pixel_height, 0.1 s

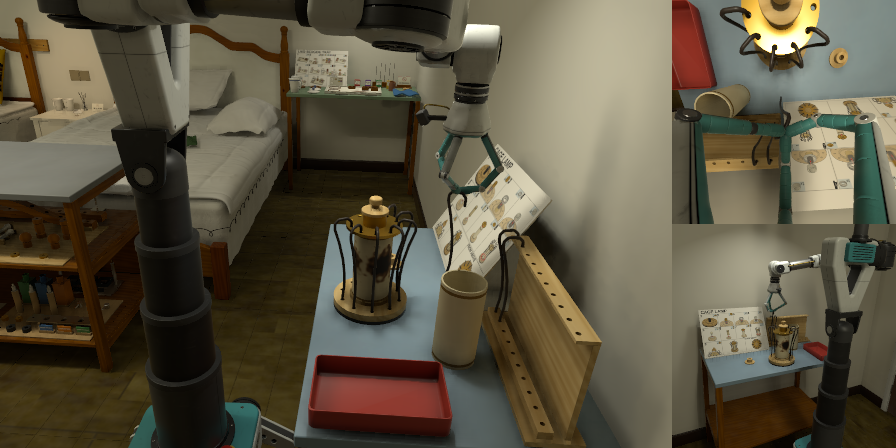R 246 354 881, 1 100 2, 59 -2 81, 0, tips 0 -6 163, 4 6 165, -4 5 166. Base. Camera 601, 1 42 91, 100 -2 0

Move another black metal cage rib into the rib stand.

R492217248499457498521t500518488i479485482m522485482 B500500500
